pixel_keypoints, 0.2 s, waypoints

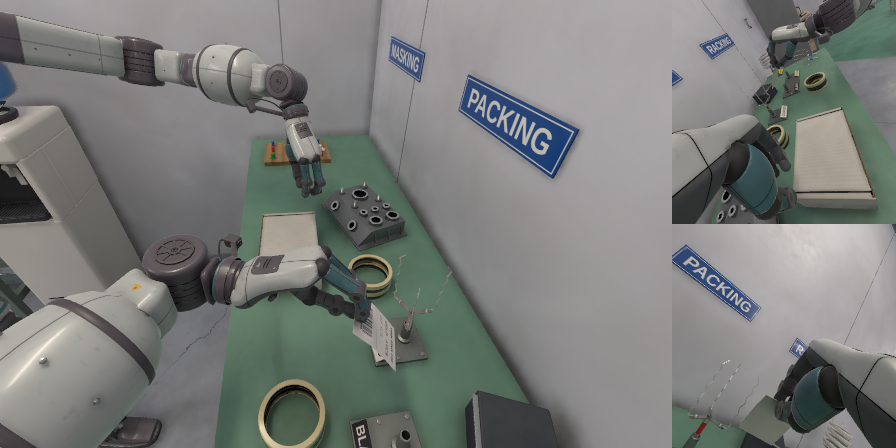R 26 123 461, 74 58 33, 65 -53 -54, 0, tips 22 49 152, 30 65 154, 6 66 154. L -84 -100 811, -3 78 63, -53 -54 65, 26, tips 21 -35 153, 30 -81 155, 6 -82 154. Base. Camera 1400, 2 -78 -62

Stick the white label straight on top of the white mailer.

R419508603475571605483562609t501509497i499492497m500497499 L465378501t500500500 B500500500
